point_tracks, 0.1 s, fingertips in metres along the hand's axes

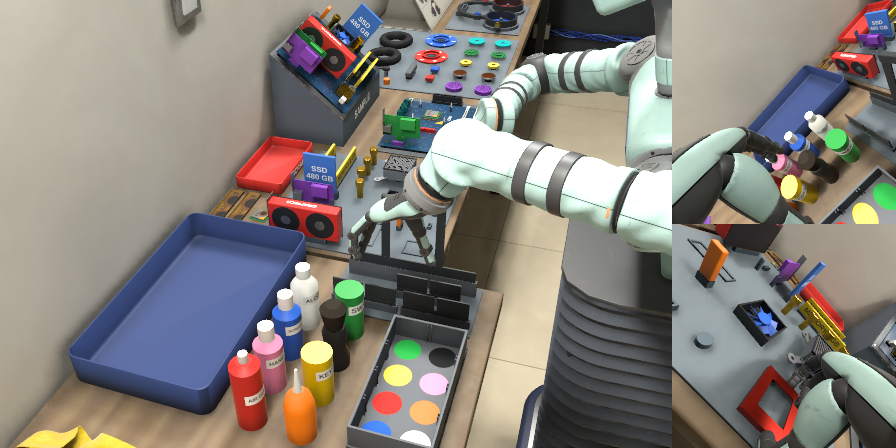R 223 -73 1524, 4 81 58, -94 -16 30, 33, tips 13 8 94, 13 70 94, 6 37 59. L 79 41 978, 9 82 57, 94 12 -33, 81, tips 13 10 103, 18 -89 104, 3 -90 105. Base. Camera 841, -4 -81 -58
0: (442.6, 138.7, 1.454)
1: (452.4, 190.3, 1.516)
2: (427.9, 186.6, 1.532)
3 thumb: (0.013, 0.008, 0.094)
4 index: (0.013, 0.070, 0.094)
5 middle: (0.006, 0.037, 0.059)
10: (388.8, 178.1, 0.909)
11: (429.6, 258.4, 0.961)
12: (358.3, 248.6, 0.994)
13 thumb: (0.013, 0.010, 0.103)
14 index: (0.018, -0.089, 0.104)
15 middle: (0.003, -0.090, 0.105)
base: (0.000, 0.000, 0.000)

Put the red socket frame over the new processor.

0: (442.9, 136.1, 1.452)
1: (449.0, 187.4, 1.517)
2: (431.5, 184.7, 1.528)
3 thumb: (0.013, 0.016, 0.094)
4 index: (0.014, 0.062, 0.092)
5 middle: (0.006, 0.037, 0.057)
10: (387.8, 177.8, 0.911)
11: (428.6, 258.0, 0.962)
12: (357.4, 248.3, 0.995)
